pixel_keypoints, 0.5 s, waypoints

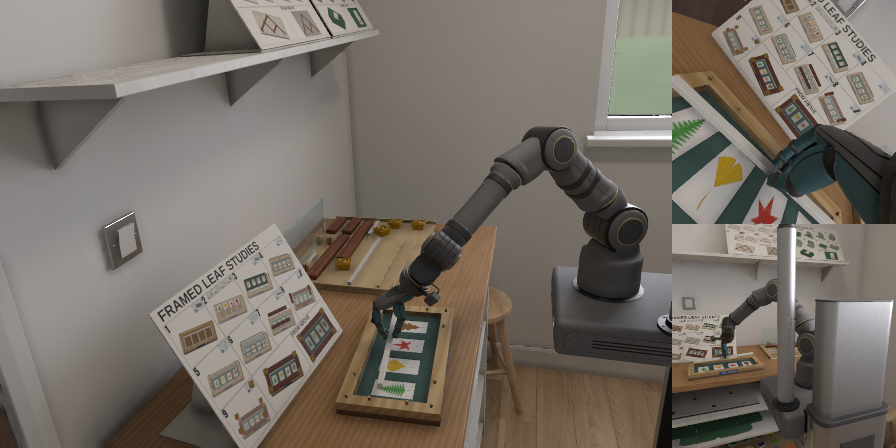R 113 229 1151, 7 93 36, -96 -3 27, 6, tips 13 29 105, 18 47 106, 3 48 105. Base. Camera 702, -7 -93 -36

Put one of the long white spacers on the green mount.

R550592502557667503548667501t502509497i499494498m500497499 B500500500
